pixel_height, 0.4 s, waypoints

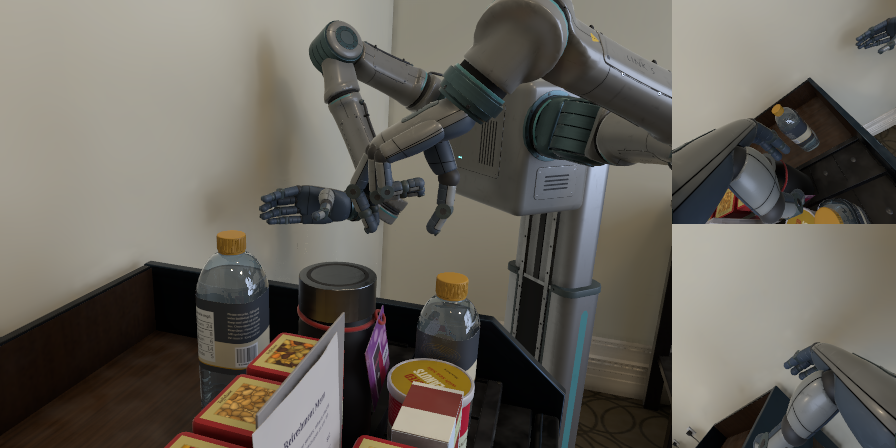R -74 273 1022, -44 4 -90, -90 -10 43, 92, tips 15 -6 122, 22 100 120, 4 101 122, -13 101 119, -28 99 100. L 74 173 609, 1 100 0, 98 -1 -20, 51, tips 15 -15 122, 24 -80 123, 6 -80 123, -9 -32 76, -18 -31 68. Camera 447, 1 28 96, 100 -2 0

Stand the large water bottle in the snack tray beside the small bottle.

R290208174500500500499t500500500i500500500m500500500r500500500 L256193289499450501499t500500500i500500500m500500500r500500501l500499502
